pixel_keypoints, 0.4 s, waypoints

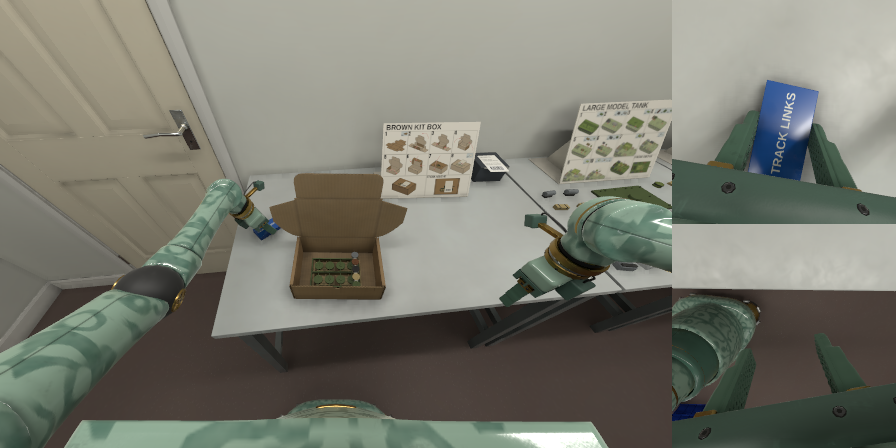R 378 143 458, 0 66 75, 94 -25 23, 60. L -233 7 767, 29 40 87, 69 55 -48, 49. Base. Head 0 49. Camera 1400, 0 -66 -75

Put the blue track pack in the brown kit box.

R727556500667612501697593499 L408474486435506491426491485 B500500500 E503500
